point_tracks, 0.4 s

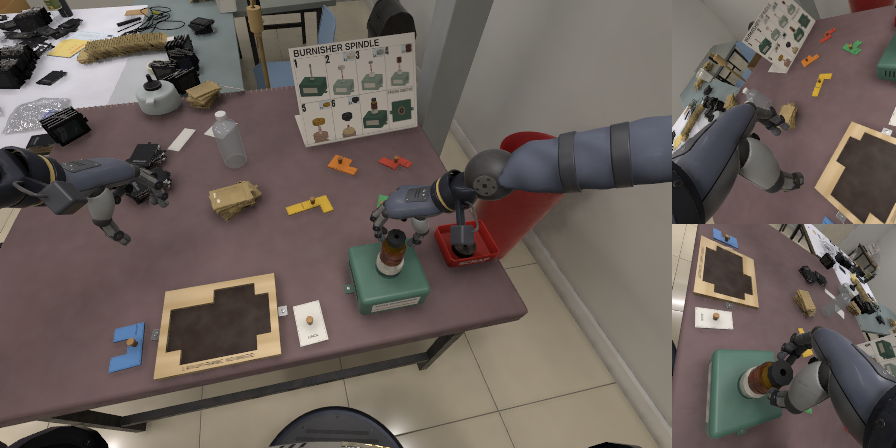R 121 26 619, 1 59 80, -93 -29 22, 42, tips 15 18 124, 24 75 125, 6 75 125, -10 40 66, -21 39 60. L -309 -10 496, 1 60 80, -32 76 -56, 64, tips 15 -7 125, 24 -86 126, 6 -86 125, -10 -40 66, -22 -39 60. Base. Head 2 53. Camera 714, 0 -60 -80
0: (407.0, 196.1, 0.523)
1: (411.5, 241.1, 0.613)
2: (381.1, 231.7, 0.626)
3: (0.015, 0.018, 0.124)
4: (0.024, 0.075, 0.125)
5: (0.006, 0.075, 0.125)
6: (-0.010, 0.040, 0.066)
7: (-0.021, 0.039, 0.060)
10: (92.4, 158.6, 0.400)
11: (121.0, 237.2, 0.472)
12: (157.0, 197.4, 0.520)
13: (0.015, -0.007, 0.125)
14: (0.024, -0.086, 0.126)
15: (0.006, -0.086, 0.125)
16: (-0.010, -0.040, 0.066)
17: (-0.022, -0.039, 0.060)
base: (0.000, 0.000, 0.000)
head: (0.027, 0.931)

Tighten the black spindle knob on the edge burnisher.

0: (407.1, 196.5, 0.523)
1: (411.4, 235.5, 0.621)
2: (380.5, 237.9, 0.618)
3: (0.015, 0.019, 0.124)
4: (0.024, 0.074, 0.125)
10: (92.4, 158.7, 0.400)
11: (121.0, 237.3, 0.473)
12: (157.0, 197.4, 0.520)
14: (0.024, -0.087, 0.125)
15: (0.006, -0.087, 0.125)
17: (-0.021, -0.039, 0.059)
head: (0.026, 0.929)
